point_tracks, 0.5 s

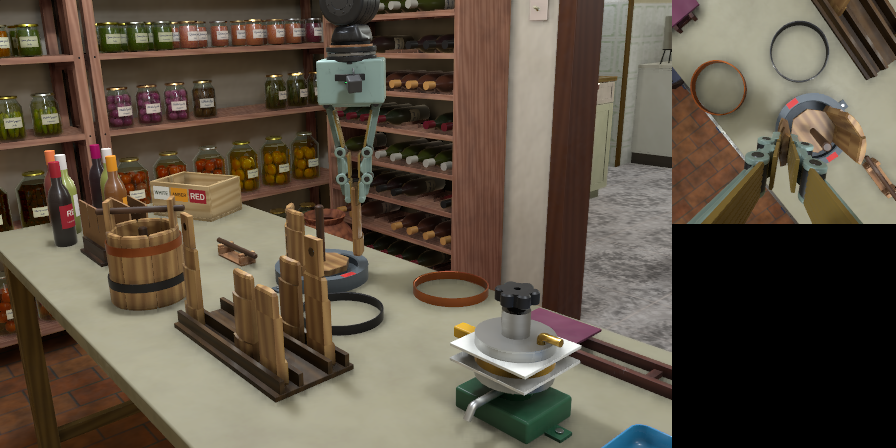R 37 -66 1229, 4 96 28, -99 0 12, 11. Base. Camera 1243, -4 -96 -28
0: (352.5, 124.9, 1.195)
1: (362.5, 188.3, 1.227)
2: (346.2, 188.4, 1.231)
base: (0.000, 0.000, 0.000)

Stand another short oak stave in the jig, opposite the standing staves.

0: (345.9, 140.3, 1.204)
1: (352.9, 202.8, 1.237)
2: (342.3, 202.9, 1.239)
